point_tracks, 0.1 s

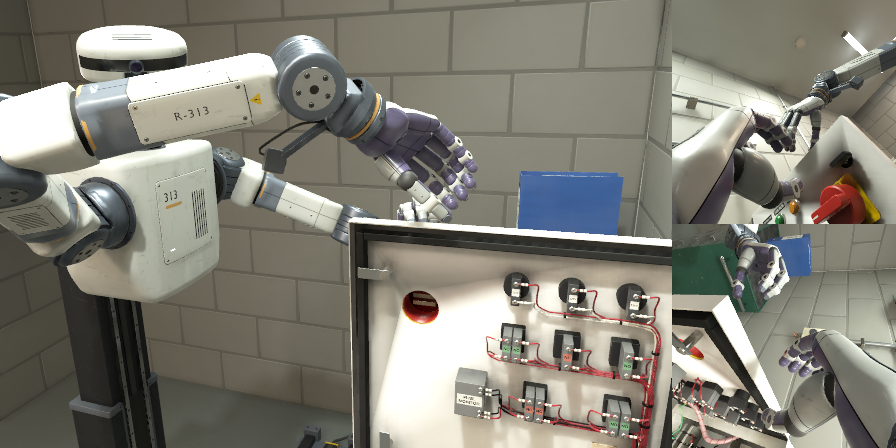R 131 -24 637, 68 73 -5, 35 -27 90, 56, tips 15 11 124, 21 82 126, 4 83 125, -13 83 121, -27 84 109. L 122 22 800, -1 25 -97, 13 96 24, 40, tips 15 -19 125, 23 -74 126, 6 -74 125, -10 -41 66, -22 -39 59. Base. Camera 1610, -3 -96 -28
0: (376.1, 129.1, 0.643)
1: (440.4, 210.9, 0.603)
2: (451.3, 195.6, 0.671)
3: (0.015, 0.011, 0.124)
4: (0.021, 0.082, 0.126)
5: (0.004, 0.083, 0.125)
6: (-0.013, 0.083, 0.121)
7: (-0.027, 0.084, 0.109)
10: (407.8, 218.3, 0.916)
11: (419.2, 257.1, 0.807)
12: (415.6, 218.1, 0.792)
13: (0.015, -0.019, 0.125)
14: (0.023, -0.074, 0.126)
15: (0.006, -0.074, 0.125)
16: (-0.010, -0.041, 0.066)
17: (-0.022, -0.039, 0.059)
base: (0.000, 0.000, 0.000)

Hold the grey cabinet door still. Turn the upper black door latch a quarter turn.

0: (351.8, 93.8, 0.640)
1: (414.5, 173.6, 0.600)
2: (428.2, 162.0, 0.669)
3: (0.016, 0.011, 0.124)
7: (-0.027, 0.085, 0.109)
10: (409.4, 216.0, 0.930)
11: (420.8, 253.6, 0.821)
12: (417.2, 215.4, 0.806)
16: (-0.010, -0.040, 0.066)
17: (-0.021, -0.039, 0.059)
